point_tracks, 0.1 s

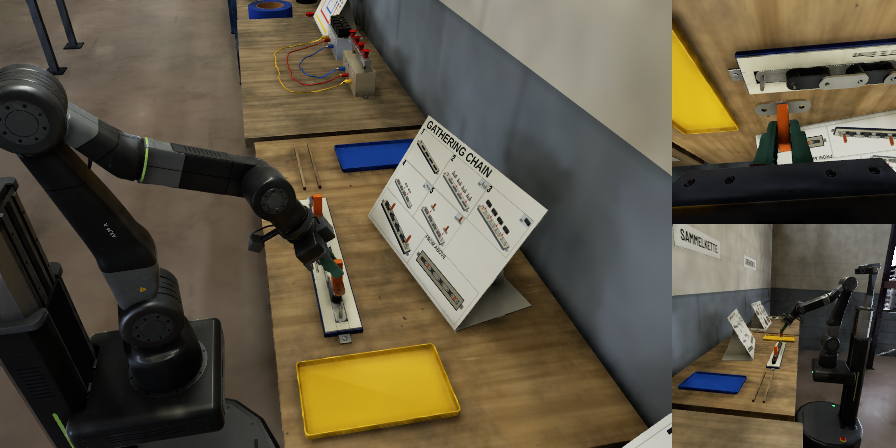R -1 86 985, 51 62 60, -19 -60 78, 13. Base. Camera 793, 0 -79 -61
0: (300.9, 229.4, 0.913)
1: (336.0, 272.7, 0.972)
2: (332.8, 261.3, 0.998)
base: (0.000, 0.000, 0.000)

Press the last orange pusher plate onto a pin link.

0: (302.2, 238.8, 0.920)
1: (336.3, 279.3, 0.983)
2: (334.5, 272.3, 0.999)
